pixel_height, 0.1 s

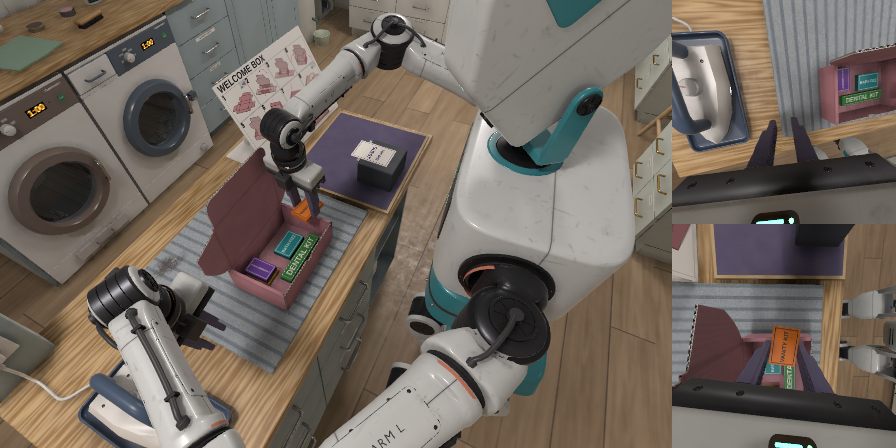R -88 670 574, 8 99 11, 82 0 -58, 48. L -244 649 245, 9 98 18, 43 -20 88, 26. Base. Camera 791, -2 79 61, 100 2 0

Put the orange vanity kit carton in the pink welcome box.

R297221106500486501482 L211334142500500500500 B500500500
